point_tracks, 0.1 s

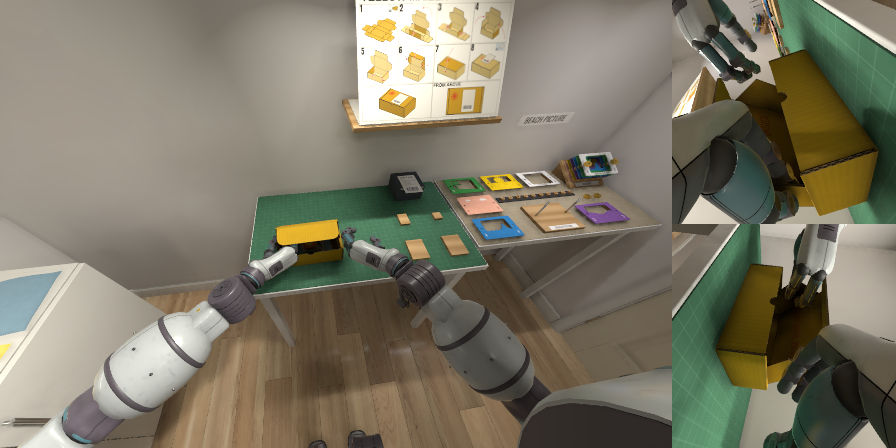R 88 45 732, 3 -40 91, -98 -20 -6, 49, tips 21 24 153, 30 93 155, 6 93 154. L -181 49 739, -21 -55 81, -96 25 -9, 1, tips 21 -42 153, 30 -59 154, 6 -67 153. Base. Head -9 49. Camera 686, 0 -66 -75
0: (365.3, 256.6, 0.622)
1: (372.0, 238.9, 0.734)
2: (351.6, 234.7, 0.730)
3: (0.021, 0.024, 0.153)
4: (0.030, 0.093, 0.155)
5: (0.006, 0.093, 0.154)
10: (281.0, 263.0, 0.642)
11: (277.1, 238.5, 0.738)
12: (283.3, 236.9, 0.740)
13: (0.021, -0.042, 0.153)
14: (0.030, -0.059, 0.154)
15: (0.006, -0.067, 0.153)
base: (0.000, 0.000, 0.000)
head: (-0.150, 0.851)

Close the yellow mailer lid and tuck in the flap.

0: (364.3, 241.4, 0.627)
1: (374.1, 231.7, 0.740)
2: (353.5, 224.5, 0.741)
3: (0.021, 0.021, 0.153)
4: (0.030, 0.094, 0.155)
5: (0.006, 0.094, 0.154)
10: (280.9, 263.0, 0.644)
11: (277.1, 238.6, 0.740)
12: (283.1, 237.1, 0.742)
13: (0.024, -0.054, 0.150)
14: (0.029, -0.049, 0.150)
15: (0.006, -0.066, 0.153)
head: (-0.151, 0.851)
